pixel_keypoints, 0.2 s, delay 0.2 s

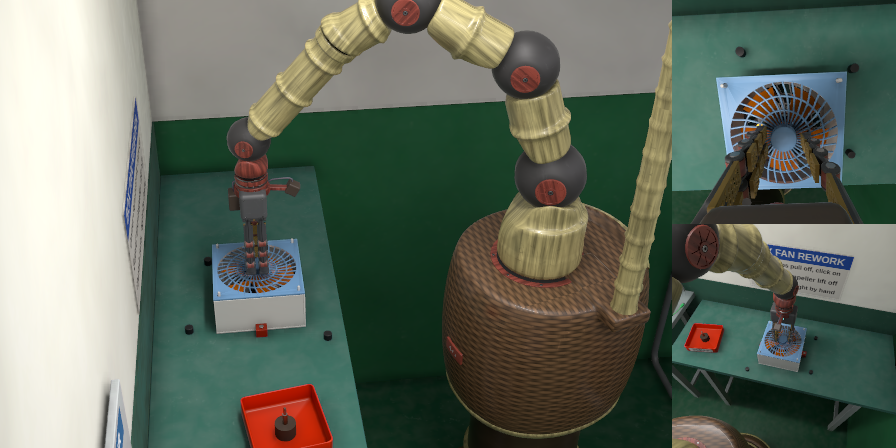R -163 67 1999, 0 81 58, -12 -58 81, 48. Base. Camera 1344, 0 -81 -59

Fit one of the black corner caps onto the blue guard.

R420450497424533501422512494 B500500500
